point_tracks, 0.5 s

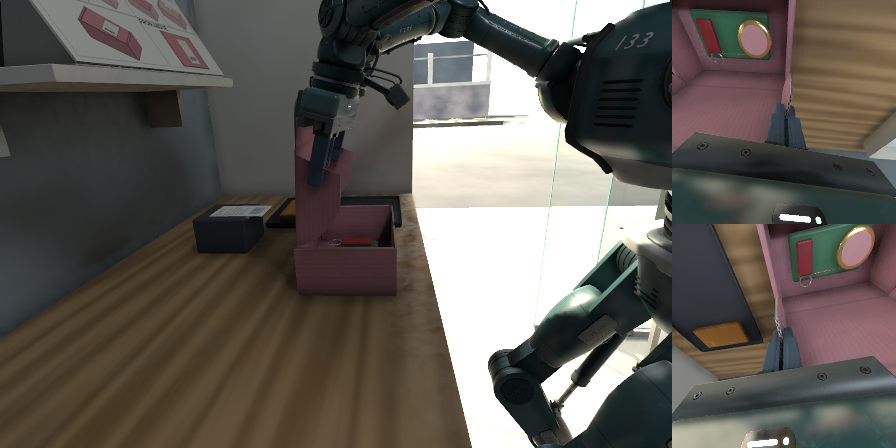R -4 -138 768, -23 92 33, -6 32 -95, 2. L -28 -68 559, -21 90 37, -29 31 -91, 2. Base. Camera 303, -5 -95 -32
0: (347.5, 91.6, 0.729)
1: (333.5, 152.8, 0.779)
2: (332.8, 154.5, 0.758)
10: (333.3, 90.8, 0.514)
11: (313.3, 177.8, 0.549)
12: (318.4, 174.8, 0.569)
base: (0.000, 0.000, 0.000)

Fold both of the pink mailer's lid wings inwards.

0: (387.7, 113.1, 0.725)
1: (352.4, 164.2, 0.777)
2: (350.0, 165.1, 0.758)
10: (366.6, 104.7, 0.538)
11: (332.7, 184.1, 0.561)
12: (331.0, 180.6, 0.580)
